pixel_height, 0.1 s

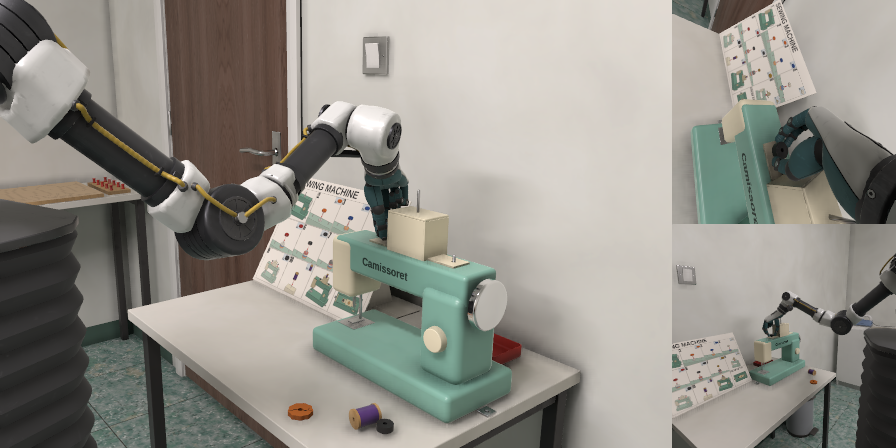R 88 300 1154, 15 99 1, 9 -3 100, 21, tips 14 27 125, 24 62 126, 6 63 125, -10 43 56, -22 42 51. Base. Camera 559, 0 24 97, 100 -1 0

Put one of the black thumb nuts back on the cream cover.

R382229258500500500499t500498500i500501500m500501500r500499500l501500500 B500500500
